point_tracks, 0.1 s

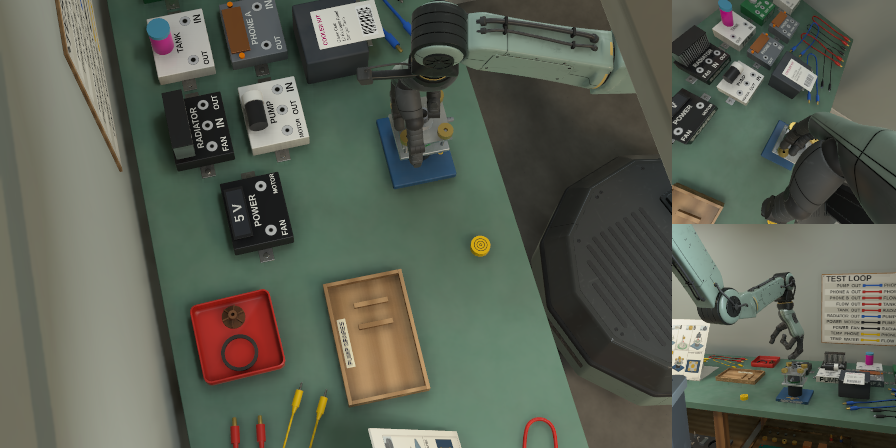R 114 -131 1544, 5 80 60, -8 -60 80, 80, tips 19 7 149, 31 106 150, 8 106 150, -14 48 80. Base. Camera 1591, 1 -35 -94
0: (409.8, 65.9, 1.472)
1: (414.8, 154.2, 1.504)
2: (405.6, 119.4, 1.584)
3: (0.019, 0.007, 0.149)
4: (0.031, 0.106, 0.150)
5: (0.008, 0.106, 0.150)
6: (-0.014, 0.048, 0.080)
base: (0.000, 0.000, 0.000)

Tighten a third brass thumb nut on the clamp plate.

0: (403.5, 71.2, 1.473)
1: (429.8, 154.5, 1.508)
2: (404.0, 123.1, 1.586)
